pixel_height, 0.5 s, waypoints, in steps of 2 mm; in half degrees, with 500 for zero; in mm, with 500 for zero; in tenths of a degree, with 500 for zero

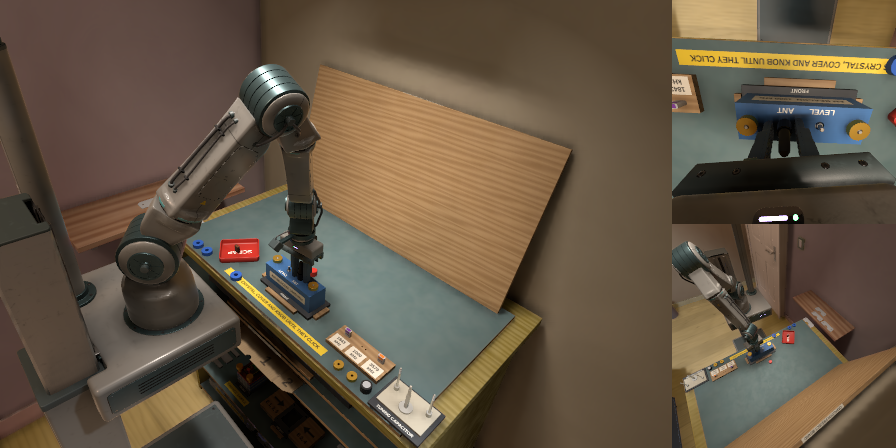R -42 787 920, 1 100 0, -79 1 61, 28. Base. Camera 1700, 4 56 83, 100 -7 0

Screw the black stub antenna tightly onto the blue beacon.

R300274456500500500472 B500500500
